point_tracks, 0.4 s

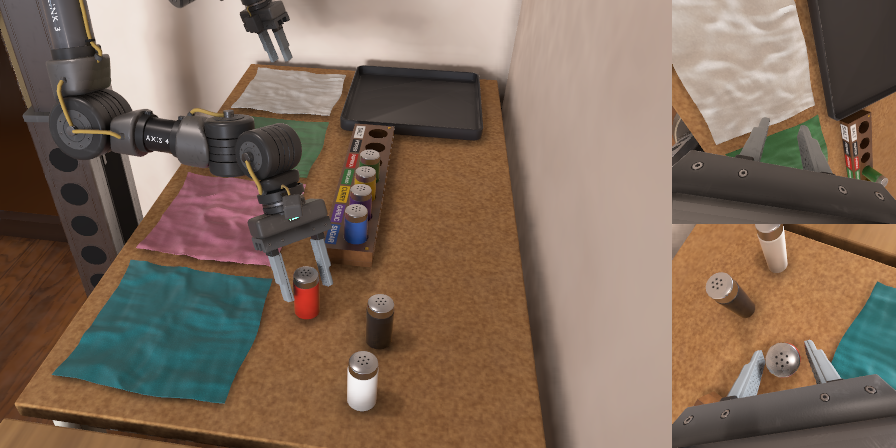R -44 92 900, 26 95 18, -86 31 -41, 56. L -133 -402 1424, 33 78 52, 72 15 -68, 40. Base. Camera 677, 0 -80 -61
0: (284.4, 208.3, 0.878)
1: (327.7, 275.5, 0.916)
2: (283.5, 293.2, 0.884)
10: (258.9, 5.6, 1.361)
11: (287.5, 53.9, 1.403)
12: (270.9, 55.1, 1.444)
base: (0.000, 0.000, 0.000)

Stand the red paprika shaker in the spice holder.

0: (284.4, 208.3, 0.878)
1: (325.6, 276.4, 0.914)
2: (285.8, 292.3, 0.886)
10: (259.0, 5.5, 1.360)
11: (287.6, 53.9, 1.403)
12: (271.0, 55.0, 1.444)
